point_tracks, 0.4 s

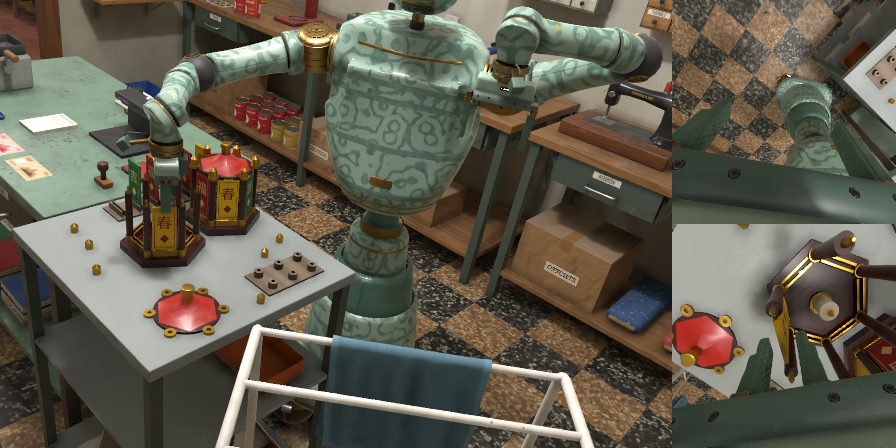R -371 -44 1383, -14 86 49, -26 -52 82, 27. L 315 -176 1285, -13 86 49, -95 -26 20, 110. Base. Camera 852, 13 -86 -50
0: (164.8, 152.2, 1.324)
1: (164.6, 207.9, 1.364)
2: (163.7, 197.4, 1.402)
10: (506.7, 78.2, 1.226)
11: (459.4, 128.7, 1.298)
12: (523.4, 143.4, 1.272)
base: (0.000, 0.000, 0.000)

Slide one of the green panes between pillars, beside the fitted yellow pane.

0: (158.9, 131.8, 1.332)
1: (157.7, 187.7, 1.372)
2: (160.4, 177.9, 1.412)
